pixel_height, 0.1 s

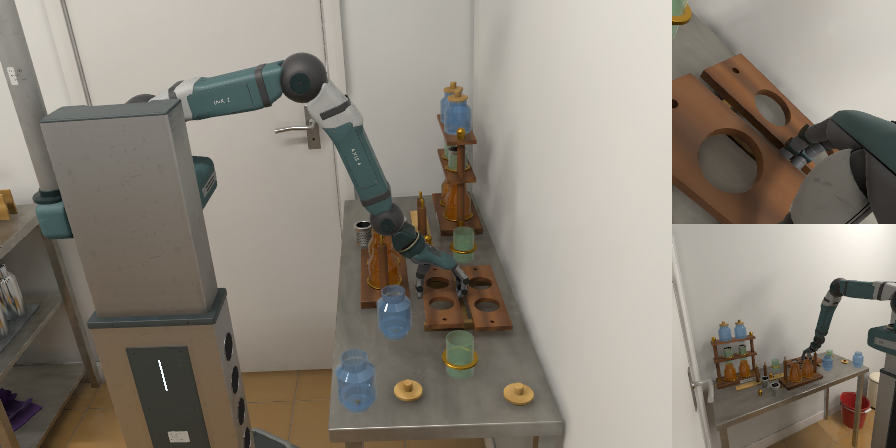R 176 805 1259, 0 100 -1, 100 0 -4, 75, tips 16 2 125, 24 92 126, 6 92 125. Base. Camera 847, -4 43 90, 100 9 0

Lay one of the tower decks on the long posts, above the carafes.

R438279077500500500485t501520500i499491500m500488499 B500500500
